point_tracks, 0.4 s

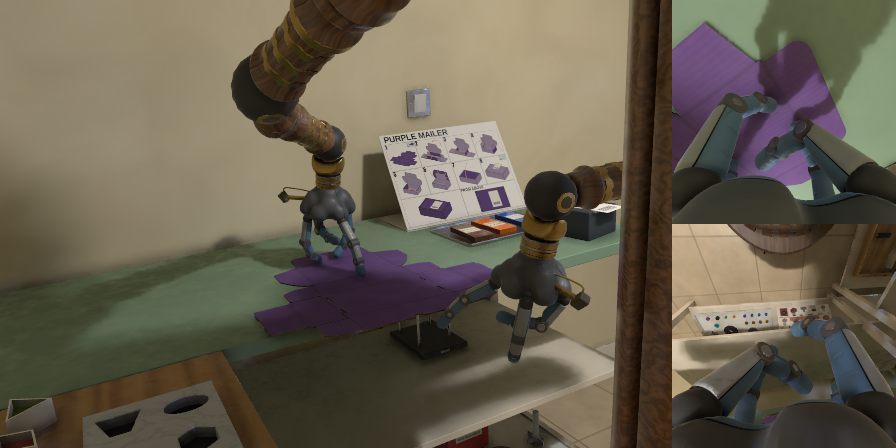R 324 219 1015, -10 94 32, -92 -21 32, 80, tips 0 34 122, 27 0 179, 4 134 165, -27 0 179. L -21 74 1398, -1 92 39, -58 -33 74, 80, tips 0 -35 122, 28 0 179, 1 -134 163, -28 0 179. Base. Camera 1299, -9 -96 -25
0: (528.8, 284.1, 0.977)
1: (543.9, 352.3, 0.999)
2: (486.8, 337.0, 1.032)
3: (0.000, 0.034, 0.122)
4: (0.027, 0.000, 0.179)
5: (0.004, 0.134, 0.165)
6: (-0.027, 0.000, 0.179)
10: (326.9, 208.0, 1.351)
11: (315.3, 245.8, 1.436)
12: (338.3, 260.5, 1.361)
13: (0.000, -0.035, 0.122)
14: (0.028, 0.000, 0.179)
15: (0.001, -0.134, 0.163)
16: (-0.028, 0.000, 0.179)
base: (0.000, 0.000, 0.000)

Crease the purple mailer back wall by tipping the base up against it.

0: (510.9, 253.6, 0.981)
1: (524.4, 324.1, 1.002)
2: (465.1, 302.3, 1.047)
3: (0.000, 0.033, 0.121)
5: (-0.007, 0.144, 0.158)
10: (328.5, 211.9, 1.349)
11: (314.9, 247.4, 1.438)
12: (338.9, 264.9, 1.362)
15: (-0.002, -0.141, 0.160)
